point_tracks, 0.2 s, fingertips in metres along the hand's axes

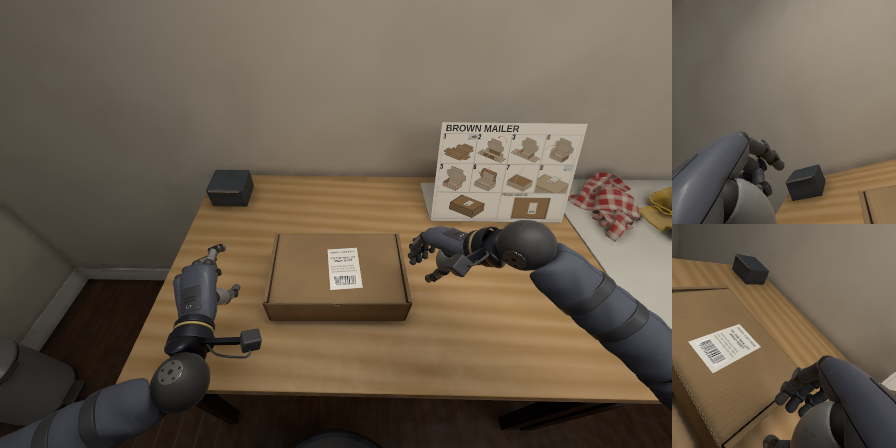R 184 93 607, -16 68 72, -44 -70 56, 32, tips 15 23 124, 21 70 125, 4 70 125, -13 71 122, -27 73 109. L -217 90 575, 7 -12 99, 31 95 9, 47, tips 15 -4 124, 15 -89 125, 6 -43 74, -10 -40 66, -21 -39 60. Base. Head 0 48. Camera 1469, 0 -67 -74
0: (446.6, 229.3, 0.521)
1: (429.3, 276.5, 0.593)
2: (414.4, 257.4, 0.622)
3 thumb: (0.015, 0.023, 0.124)
4 index: (0.021, 0.070, 0.125)
5 middle: (0.004, 0.070, 0.125)
6 ring: (-0.013, 0.071, 0.122)
7 little: (-0.027, 0.073, 0.109)
10: (193.7, 288.4, 0.456)
11: (232.6, 283.3, 0.578)
12: (221.3, 252.2, 0.572)
13 thumb: (0.015, -0.004, 0.124)
14 index: (0.015, -0.089, 0.125)
15 middle: (0.006, -0.043, 0.074)
16 ring: (-0.010, -0.040, 0.066)
17 little: (-0.021, -0.039, 0.060)
base: (0.000, 0.000, 0.000)
head: (0.004, 0.838)

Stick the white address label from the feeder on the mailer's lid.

0: (486.9, 231.2, 0.507)
1: (460.3, 279.6, 0.577)
2: (448.2, 258.6, 0.610)
3 thumb: (0.015, 0.024, 0.124)
4 index: (0.021, 0.071, 0.126)
6 ring: (-0.013, 0.070, 0.122)
10: (193.8, 288.5, 0.456)
11: (232.6, 283.2, 0.578)
12: (221.4, 252.4, 0.572)
13 thumb: (0.015, -0.005, 0.124)
